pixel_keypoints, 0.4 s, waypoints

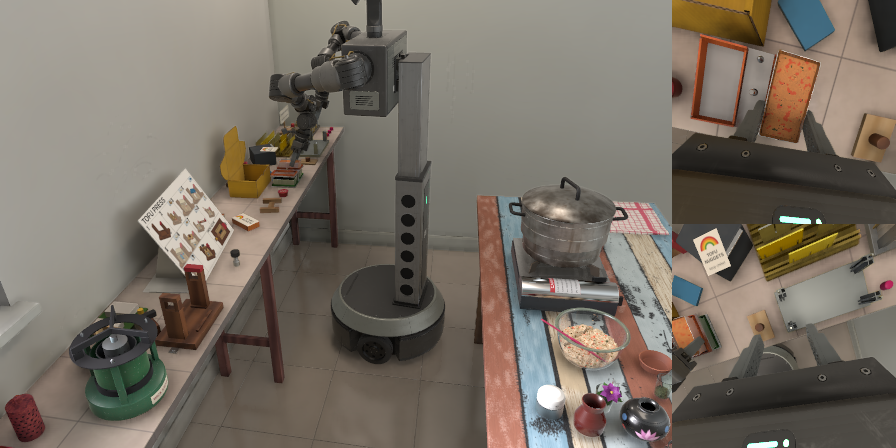R -107 -525 2709, -28 79 54, 32 -46 83, 60. L -198 -291 2550, -32 84 44, 20 -39 90, 52. Base. Camera 1794, -4 -88 -46

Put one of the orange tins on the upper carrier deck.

R484310501475346500480339500 L464372503459404499455409503 B499500500
